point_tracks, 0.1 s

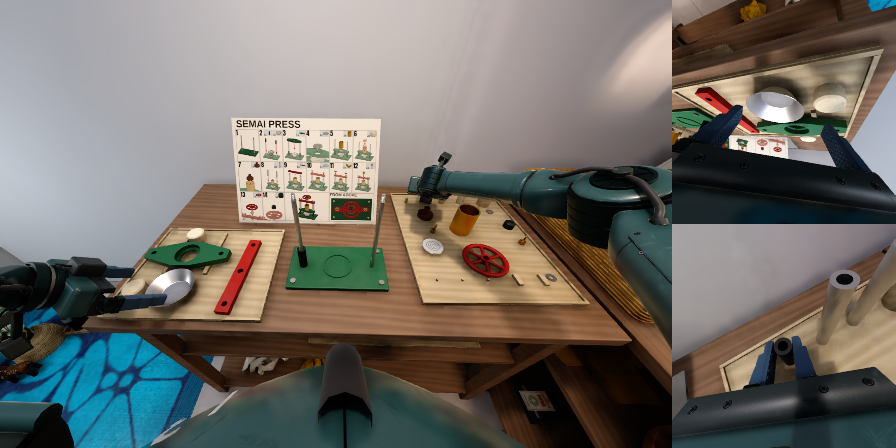R 296 -104 742, 29 0 96, 93 23 -28, 23. L -391 124 450, 30 24 92, -86 -34 37, 110. Base. Head 2 42. Camera 465, 0 -74 -67
0: (428.5, 186.1, 0.627)
1: (417.8, 190.4, 0.748)
2: (431.3, 192.9, 0.736)
10: (52.5, 285.7, 0.339)
11: (123.5, 270.9, 0.474)
12: (158.5, 299.9, 0.426)
base: (0.000, 0.000, 0.000)
head: (0.027, 0.732)

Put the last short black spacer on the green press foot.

0: (428.4, 186.1, 0.627)
1: (421.2, 191.1, 0.745)
2: (427.6, 192.2, 0.739)
10: (52.5, 285.7, 0.339)
11: (123.6, 270.9, 0.474)
12: (158.5, 299.9, 0.426)
